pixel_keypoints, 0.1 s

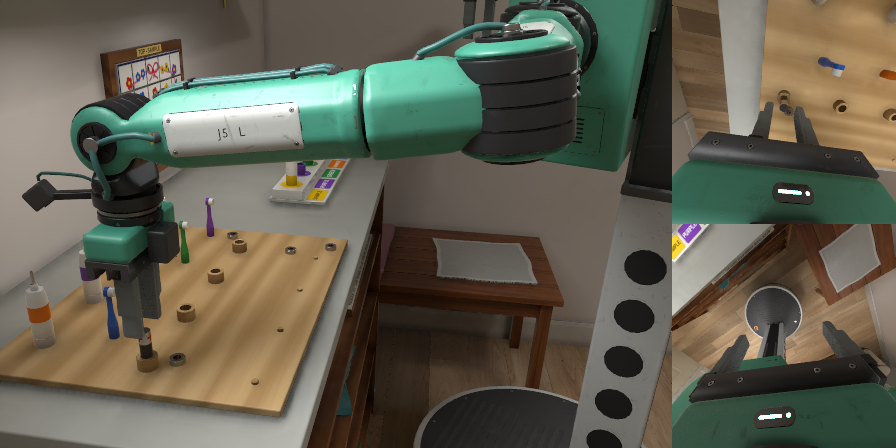R 310 -419 1287, -1 93 38, 53 -31 79, 110. L -216 104 660, -2 93 38, 17 -37 91, 31. Base. Camera 426, 2 -93 -38

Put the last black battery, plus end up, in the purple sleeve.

R646132500629215500650210500 L297502508 B500500500
